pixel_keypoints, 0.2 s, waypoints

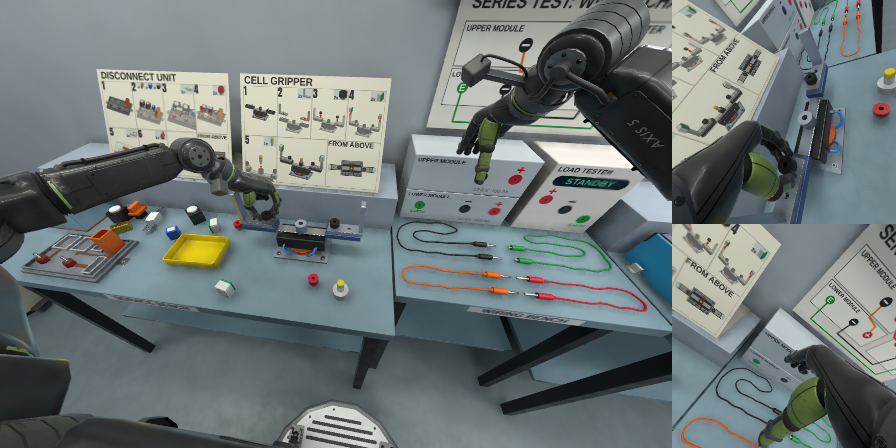R 275 -125 456, 0 72 70, 15 -69 71, 96, tips 15 -12 123, 21 106 124, 4 106 125, -13 107 122, -28 104 102. L -192 -26 614, -1 72 69, -83 37 -41, 19, tips 16 -30 124, 25 -64 125, 6 -64 124, -10 -43 56, -22 -41 50. Base. Camera 530, 0 -72 -70

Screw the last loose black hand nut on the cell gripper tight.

R663309501642430501626388501 L419427502426485511434483491t499484495i498508498m500508497r500501500l501500500 B500500500
